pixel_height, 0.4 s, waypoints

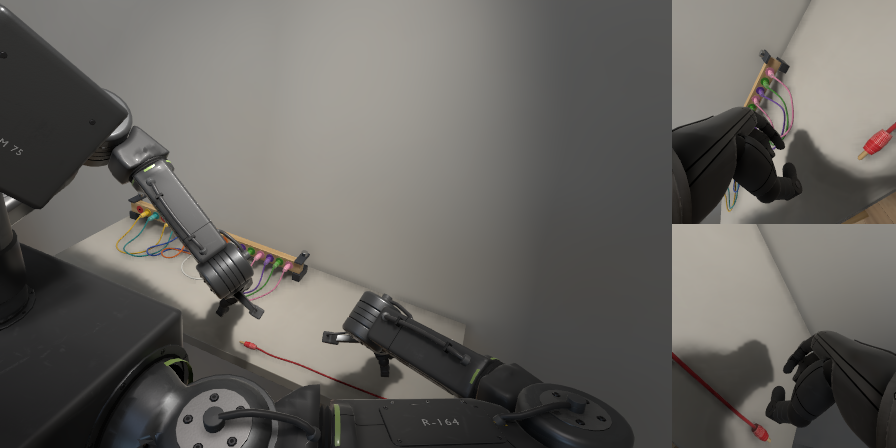R 198 597 547, 31 94 -11, 32 0 95, 10, tips 15 23 91, 14 56 92, 6 36 62, -8 34 55, -18 32 50. L -121 598 651, -31 95 10, -32 -1 -95, 11, tips 14 -23 91, 14 -56 92, 5 -37 62, -8 -34 55, -18 -33 50. Base. Camera 647, 8 50 86, 99 -16 0

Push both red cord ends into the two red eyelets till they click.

R392367049501500501501t500500500i500500500m500500500r500499500l500500500 L230307051501500501501t500500500i500500500m500500499r500500500l500500500 B469446500
